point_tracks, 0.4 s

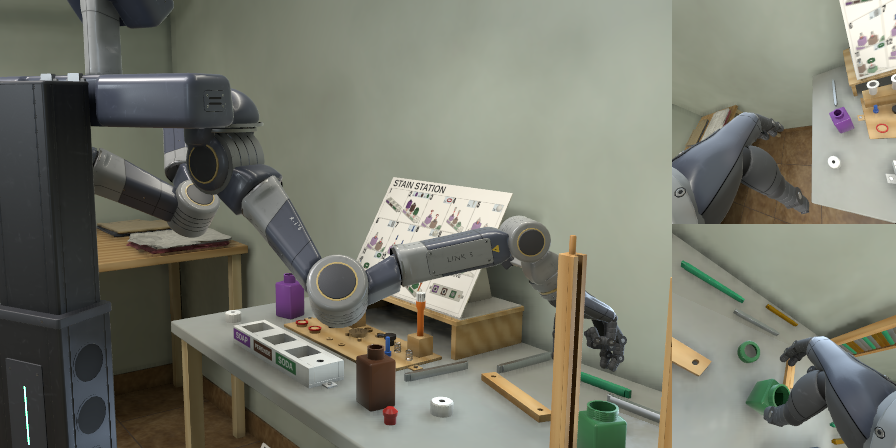R 403 226 1195, 3 100 1, 96 -3 27, 71, tips 15 4 125, 24 89 125, 6 92 125, -10 40 66, -21 39 60. L -299 -69 1816, 0 99 17, -45 15 -88, 96, tips 15 12 123, 21 -106 124, 4 -106 125, -13 -107 122, -28 -104 102. Base. Camera 564, 0 -99 -17
0: (582.2, 288.6, 1.194)
1: (559.1, 364.9, 1.183)
2: (608.2, 360.4, 1.207)
3: (0.015, 0.004, 0.125)
4: (0.024, 0.089, 0.125)
5: (0.006, 0.092, 0.125)
6: (-0.010, 0.040, 0.066)
7: (-0.021, 0.039, 0.060)
10: (212.0, 145.8, 1.796)
11: (199.0, 197.6, 1.765)
12: (227.0, 192.1, 1.867)
13: (0.015, 0.012, 0.123)
14: (0.021, -0.106, 0.124)
15: (0.004, -0.106, 0.125)
16: (-0.013, -0.107, 0.122)
17: (-0.028, -0.104, 0.102)
base: (0.000, 0.000, 0.000)

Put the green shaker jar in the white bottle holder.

0: (596.0, 312.2, 1.166)
1: (574.4, 391.4, 1.149)
2: (628.3, 386.8, 1.167)
3: (0.015, 0.003, 0.124)
4: (0.024, 0.091, 0.126)
5: (0.006, 0.091, 0.125)
7: (-0.021, 0.040, 0.059)
10: (212.0, 145.8, 1.796)
11: (199.1, 197.6, 1.765)
12: (227.1, 192.1, 1.868)
